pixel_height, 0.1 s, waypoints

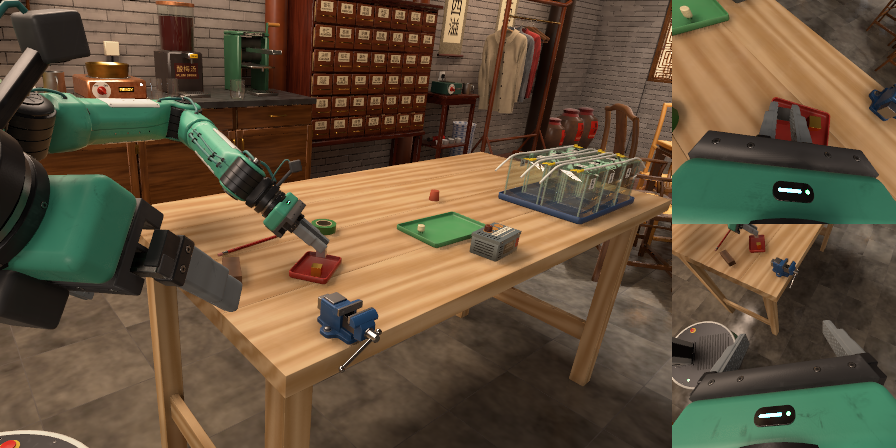R -120 170 293, 30 68 67, 95 -15 -28, 110. L -5 401 904, 80 59 -13, -16 0 -99, 19. Camera 448, 2 37 93, 100 -6 0

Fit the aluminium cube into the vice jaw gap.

R147287278500500500500 L321231075500500500481
